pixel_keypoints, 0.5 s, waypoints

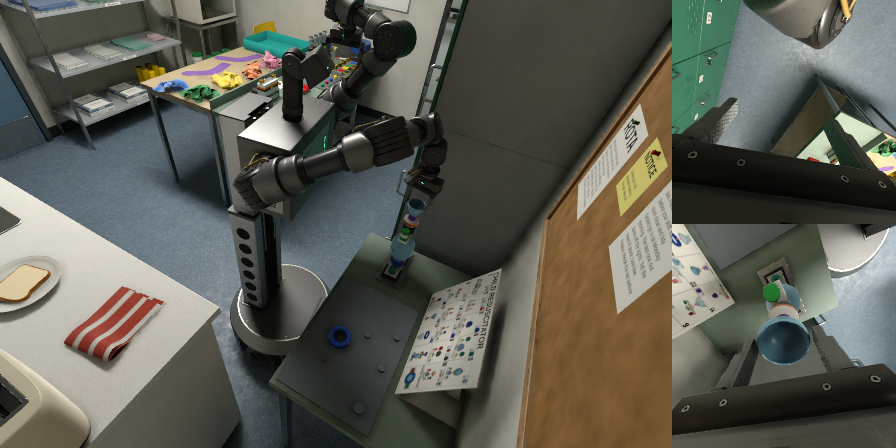R 275 -68 1148, -9 71 70, -76 -50 42, 69. L 27 -608 1271, -9 60 80, -96 -26 8, 110. Base. Camera 1807, 9 -71 -69

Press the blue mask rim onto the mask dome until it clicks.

R590420479593474477567454482 L510208501490253501523264500 B500500500
